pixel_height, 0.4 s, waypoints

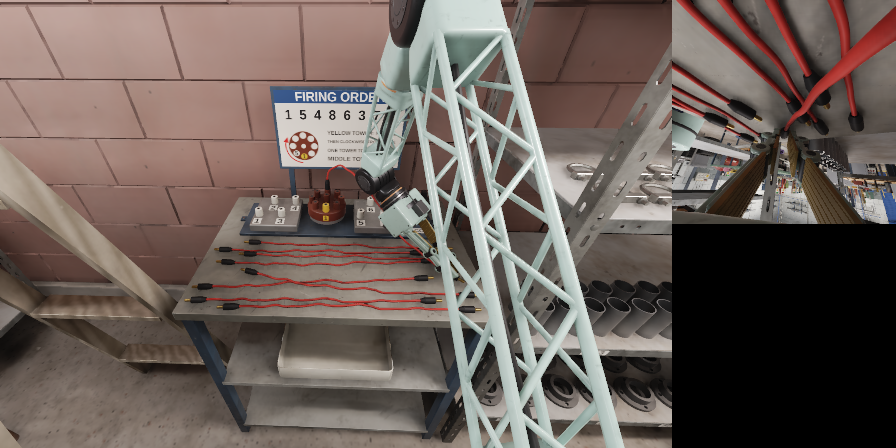R 321 581 568, 62 59 -52, 65 -1 76, 15. Base. Head -12 37. Camera 612, 0 60 80, 100 0 0

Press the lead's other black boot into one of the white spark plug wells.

R444240104527498531485 B500500500 E500500
